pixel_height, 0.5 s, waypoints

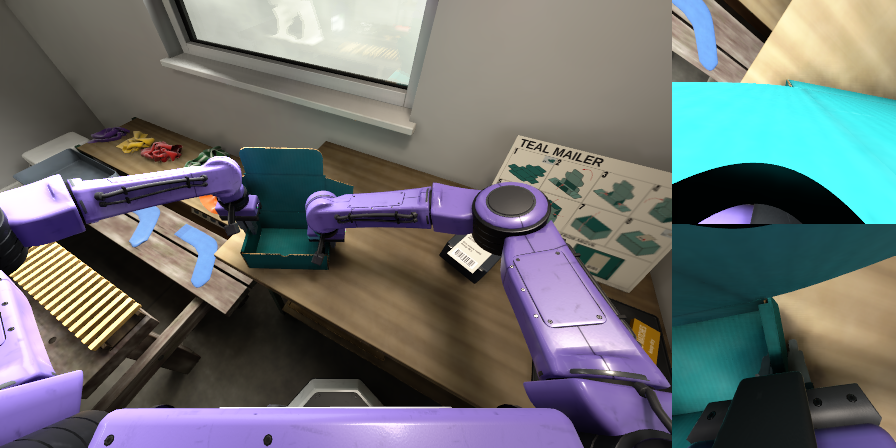R -22 615 410, 3 97 25, 100 -2 -2, 15. L -243 558 420, 1 100 8, 100 0 -2, 9. Base. Head 0 52. Camera 635, 0 79 62, 100 0 0

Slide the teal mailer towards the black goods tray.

R329244008501500494513 L250227077500500500499 B500500500
